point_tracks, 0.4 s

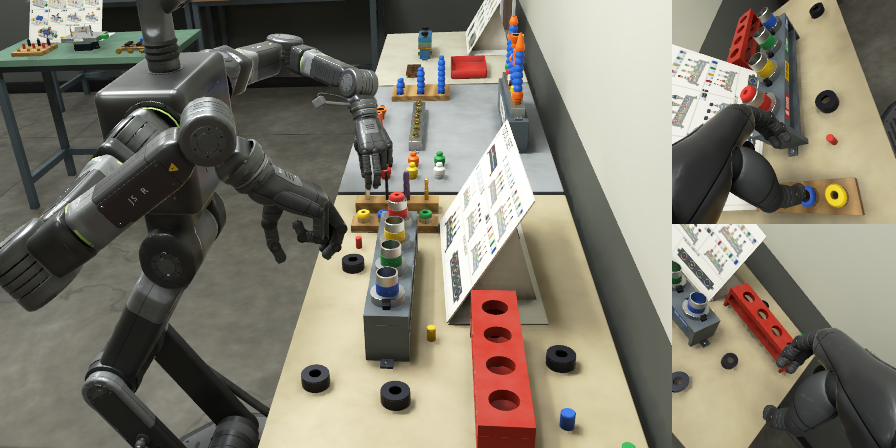R -46 37 998, 6 88 47, 98 -15 16, 48, tips 15 15 124, 24 78 125, 6 79 126, -10 41 66, -21 39 60. L 75 -107 1674, 7 89 46, -23 -43 87, 52, tips 15 -13 125, 24 -80 125, 6 -80 125, -10 -40 66, -21 -39 60. Base. Camera 832, -7 -88 -46
0: (294.5, 170.1, 0.942)
1: (278.0, 253.2, 0.993)
2: (326.1, 245.5, 1.003)
3: (0.015, 0.015, 0.124)
4: (0.024, 0.078, 0.125)
5: (0.006, 0.079, 0.126)
6: (-0.010, 0.041, 0.066)
7: (-0.021, 0.039, 0.060)
10: (364.8, 128.3, 1.619)
11: (363.2, 171.4, 1.706)
12: (371.4, 183.0, 1.643)
13: (0.015, -0.013, 0.125)
14: (0.024, -0.080, 0.125)
15: (0.006, -0.080, 0.125)
16: (-0.010, -0.040, 0.066)
17: (-0.021, -0.039, 0.060)
base: (0.000, 0.000, 0.000)

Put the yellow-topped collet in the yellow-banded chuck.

0: (294.3, 169.8, 0.942)
1: (277.7, 252.9, 0.993)
2: (325.9, 245.2, 1.004)
5: (0.006, 0.078, 0.126)
7: (-0.021, 0.039, 0.059)
10: (359.3, 149.0, 1.680)
11: (358.4, 189.5, 1.766)
12: (365.3, 201.5, 1.703)
15: (0.006, -0.080, 0.126)
16: (-0.010, -0.041, 0.065)
